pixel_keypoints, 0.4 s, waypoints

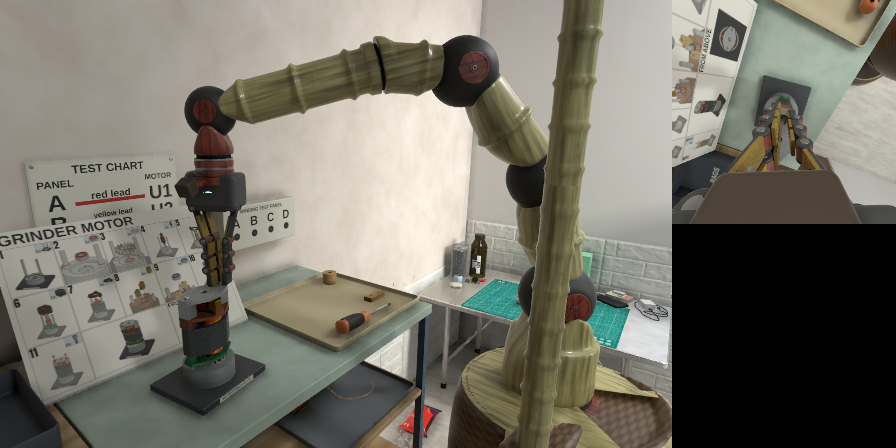R -205 88 739, 0 97 23, 97 6 -23, 8. Camera 440, 0 -97 -22

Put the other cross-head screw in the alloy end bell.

R383475492386571500388576484
